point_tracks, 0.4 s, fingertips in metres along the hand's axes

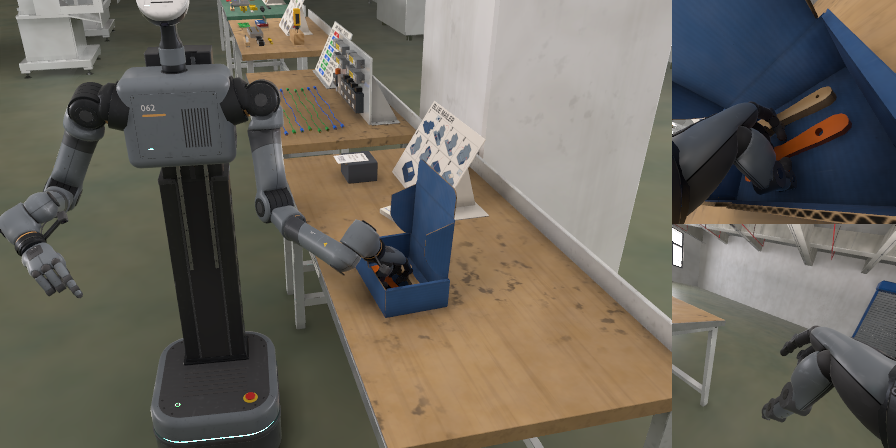R -580 151 1362, 53 82 21, 34 2 -94, 52, tips 17 -1 124, 28 93 125, 6 44 75, -13 40 67. L 145 159 1631, -4 80 60, -79 35 -51, 14, tips 17 -25 108, 26 -68 109, 6 -44 74, -13 -40 65. Base. Camera 907, -1 -89 -46
0: (38.4, 247.1, 1.338)
1: (73.5, 289.4, 1.396)
2: (71.6, 293.3, 1.328)
3 thumb: (0.017, -0.001, 0.124)
4 index: (0.028, 0.093, 0.125)
5 middle: (0.006, 0.044, 0.075)
6 ring: (-0.013, 0.040, 0.067)
10: (393.9, 248.0, 1.559)
11: (384.8, 285.8, 1.622)
12: (394.4, 280.7, 1.640)
13 thumb: (0.017, -0.025, 0.108)
14 index: (0.026, -0.068, 0.109)
15 middle: (0.006, -0.044, 0.074)
16 ring: (-0.013, -0.040, 0.065)
base: (0.000, 0.000, 0.000)

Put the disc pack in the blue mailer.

0: (38.4, 247.1, 1.338)
1: (73.5, 289.3, 1.397)
2: (71.6, 293.3, 1.328)
4 index: (0.028, 0.094, 0.125)
5 middle: (0.006, 0.044, 0.074)
10: (394.5, 242.7, 1.553)
11: (385.3, 280.8, 1.616)
12: (394.9, 275.8, 1.634)
14 index: (0.026, -0.067, 0.109)
15 middle: (0.006, -0.044, 0.075)
16 ring: (-0.013, -0.040, 0.067)
